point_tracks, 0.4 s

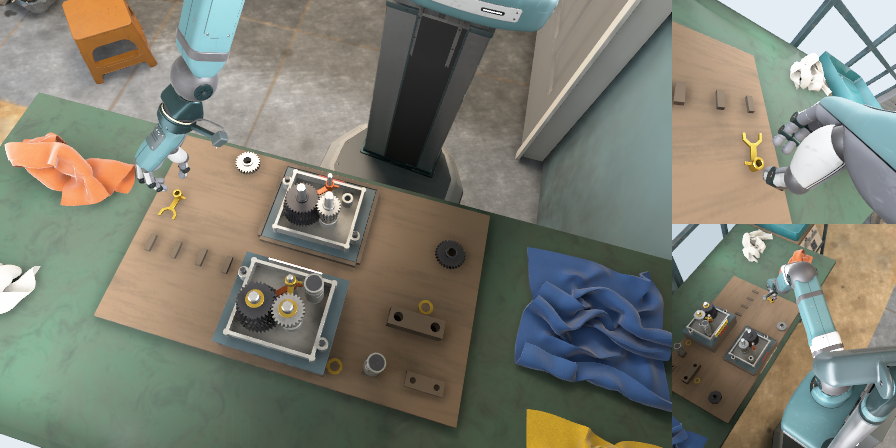R -327 -91 869, -3 41 91, -86 46 -24, 28, tips 15 26 124, 24 68 125, 6 68 125. Base. Camera 858, 3 -40 -92
0: (149.3, 142.7, 0.759)
1: (181.9, 172.2, 0.874)
2: (159.3, 182.6, 0.863)
3: (0.015, 0.026, 0.124)
4: (0.024, 0.068, 0.125)
5: (0.006, 0.068, 0.125)
base: (0.000, 0.000, 0.000)

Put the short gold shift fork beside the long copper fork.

0: (149.7, 145.0, 0.764)
1: (182.1, 173.9, 0.880)
2: (159.4, 184.4, 0.868)
3: (0.015, 0.025, 0.124)
5: (0.006, 0.069, 0.125)
